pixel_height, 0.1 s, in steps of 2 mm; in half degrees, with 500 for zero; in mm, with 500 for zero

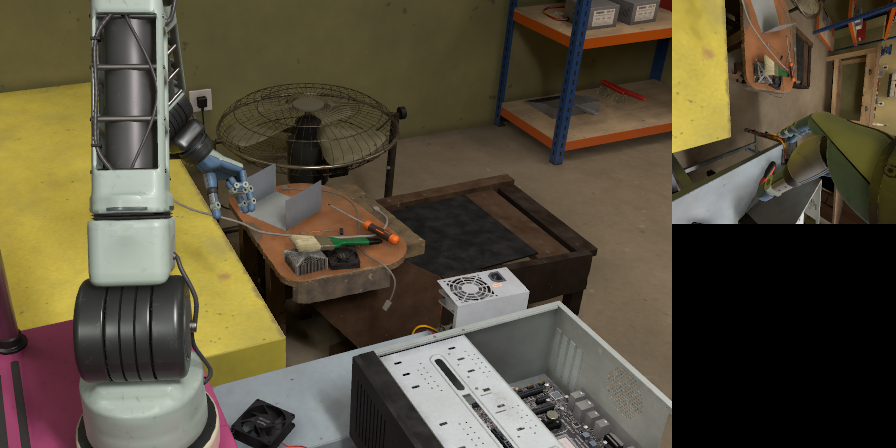R -180 751 1315, 30 80 -52, 62 25 74, 68, tips 13 2 106, 20 82 106, 5 83 106, -8 34 55, -18 33 50. Camera 1453, 1 51 86, 100 -2 0

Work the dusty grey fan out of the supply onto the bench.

R245216345486488498493t500510500i499494501m500494499r500500500l500499500
